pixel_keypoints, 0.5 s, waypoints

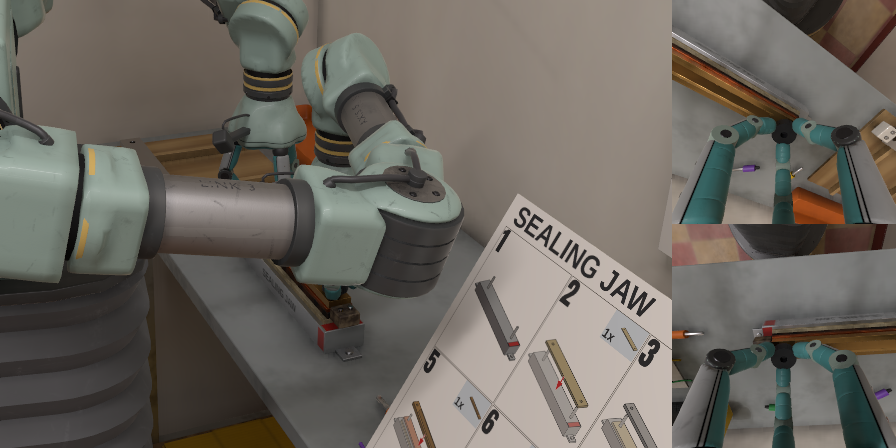R 0 61 1257, -4 89 45, 14 -44 89, 24, tips 0 -20 146, 17 10 146, -17 9 146. L -88 -23 1415, -4 90 44, -100 -5 2, 24, tips 0 20 146, 17 -9 146, -17 -11 146. Base. Camera 688, 4 -90 -44

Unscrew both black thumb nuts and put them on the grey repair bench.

R505434500511584511488574489t500509496i487491493m513494494 L431339500425479492434465509t500489495i488505494m513512492 B500500500
